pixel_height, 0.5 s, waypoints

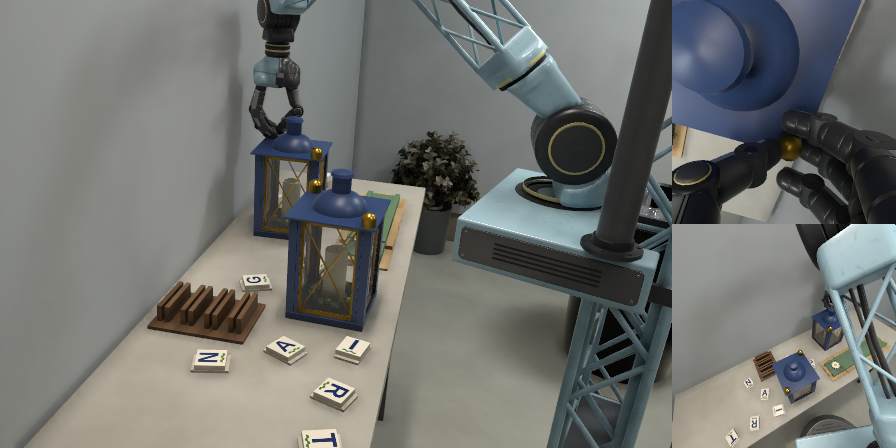R -123 416 1615, 0 100 0, -99 0 -10, 12, tips 0 -13 173, 30 6 173, 0 22 179, -30 4 173. Camera 651, 3 38 92, 100 -7 0

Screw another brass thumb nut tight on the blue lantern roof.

R274127233500514500488t500517492i500498500m500476491r500498500
